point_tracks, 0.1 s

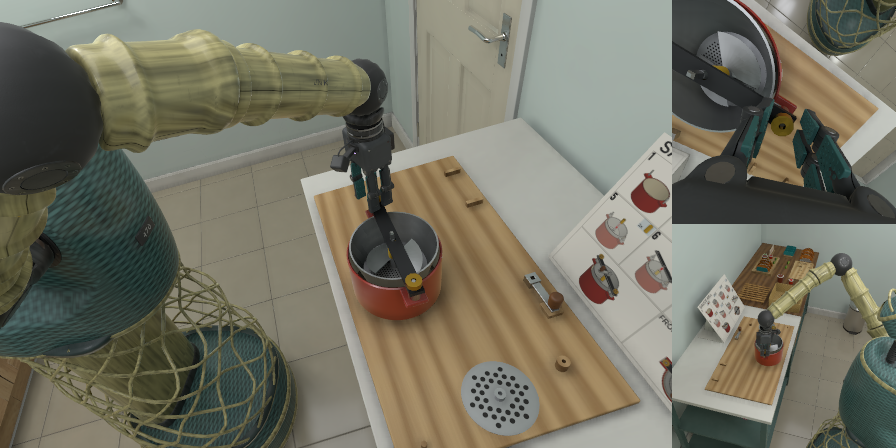R 73 -61 840, 15 68 72, -49 -58 65, 38. Camera 747, -16 -68 -72
0: (365.9, 143.3, 0.754)
1: (380.2, 200.4, 0.821)
2: (364.1, 184.8, 0.859)

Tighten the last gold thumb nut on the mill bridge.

0: (365.5, 143.4, 0.754)
1: (385.1, 196.5, 0.826)
2: (359.4, 188.8, 0.853)
